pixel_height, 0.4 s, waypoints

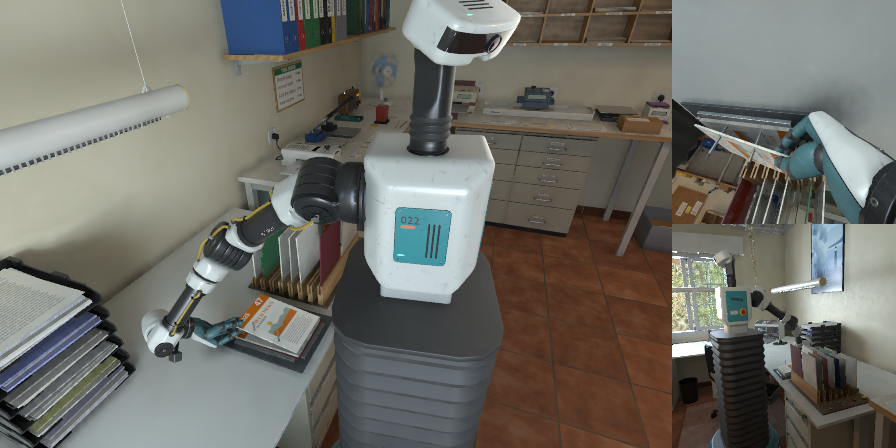R -314 807 788, 90 -6 43, -1 99 14, 0, tips 13 37 125, 21 50 125, 7 51 125, -12 49 121, -30 63 111. Base. Camera 864, -2 51 86, 100 4 0

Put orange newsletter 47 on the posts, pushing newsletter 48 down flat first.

R235324056497500506511t501492500i500507499m500510500r500511500l501506500 B500500500
